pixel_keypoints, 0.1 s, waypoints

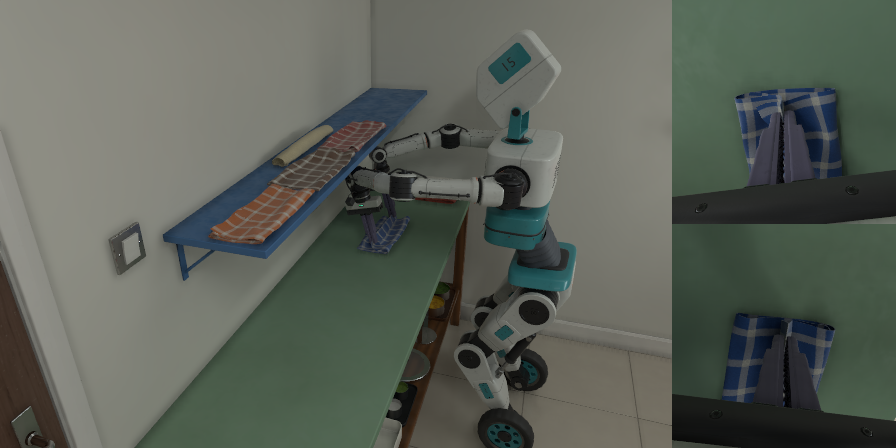R 233 -42 2231, 26 90 34, 90 -10 -43, 3. L 140 59 2038, 26 90 35, -90 9 43, 3. Base. Camera 999, -4 -90 -44

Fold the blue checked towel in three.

R547444502550486503559484500 L527481501531524502540523500 B500500500
